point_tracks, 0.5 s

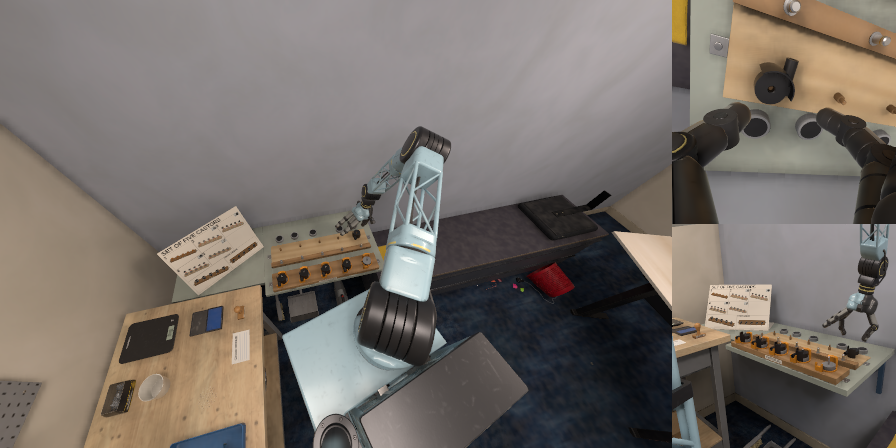R 128 10 1349, -19 62 76, -87 25 -42, 64, tips 0 -45 176, 30 123 159, 0 42 178, -30 125 157. Base. Camera 2048, 0 -61 -79
0: (361.8, 211.5, 1.258)
1: (361.9, 222.9, 1.367)
2: (350.4, 226.4, 1.332)
3: (0.000, -0.045, 0.176)
4: (0.030, 0.123, 0.159)
5: (0.000, 0.042, 0.178)
6: (-0.030, 0.125, 0.157)
base: (0.000, 0.000, 0.000)

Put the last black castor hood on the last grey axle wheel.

0: (361.6, 212.1, 1.263)
1: (361.9, 223.0, 1.373)
2: (350.3, 226.7, 1.339)
4: (0.030, 0.126, 0.156)
6: (-0.030, 0.124, 0.157)
